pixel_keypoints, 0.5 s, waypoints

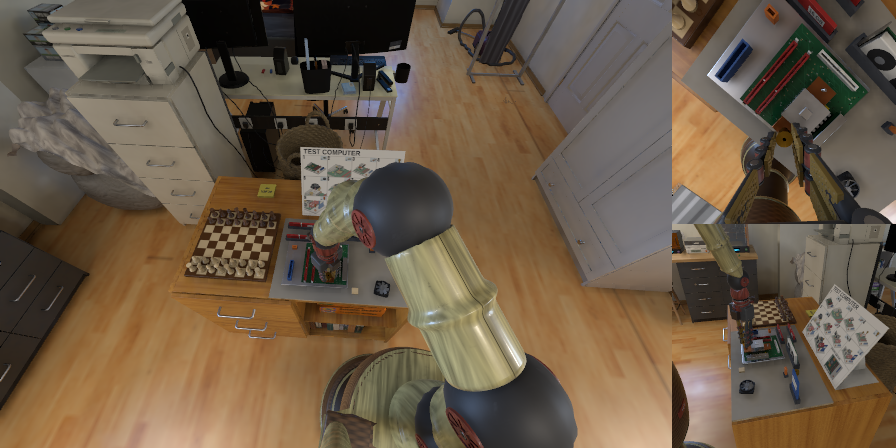R -29 181 929, -1 55 83, 75 -55 37, 24. Camera 964, 0 -55 -83

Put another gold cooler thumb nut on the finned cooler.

R490552501485581499497566503
